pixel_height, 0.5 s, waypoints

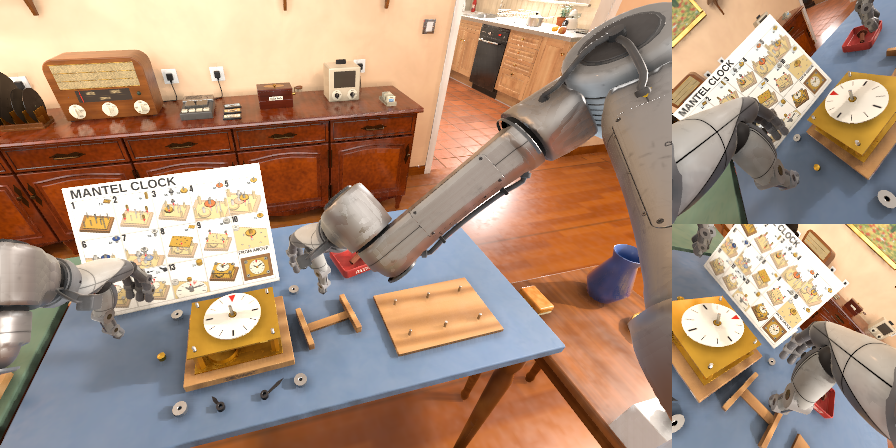R -51 479 451, 0 100 0, -60 0 80, 60, tips 12 13 134, 25 88 135, 6 89 135, -12 89 131. L -360 479 364, 0 100 0, -7 0 -100, 60, tips 12 -12 134, 25 -88 135, 6 -89 135, -11 -89 131. Base. Camera 637, 0 61 79, 100 0 0

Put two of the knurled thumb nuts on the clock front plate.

R310275158500500500499t500500500i500500500m500500500 L131311159500500500510t496522499i492477499m500543453r500546453 B500500500
